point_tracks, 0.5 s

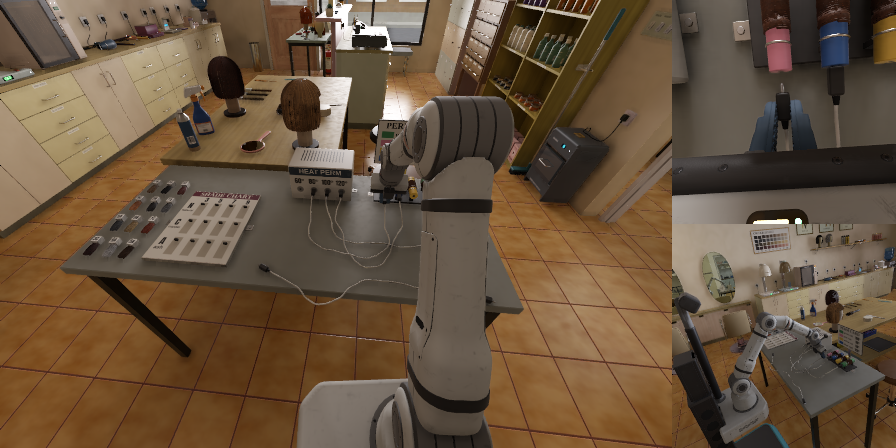R 170 -85 885, 5 43 90, 99 7 -8, 13. Base. Camera 609, 0 -72 -69
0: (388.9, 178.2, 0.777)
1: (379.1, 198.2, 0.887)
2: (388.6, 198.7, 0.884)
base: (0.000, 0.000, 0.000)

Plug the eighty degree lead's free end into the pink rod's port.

0: (388.8, 174.4, 0.789)
1: (381.0, 194.7, 0.898)
2: (386.7, 195.0, 0.896)
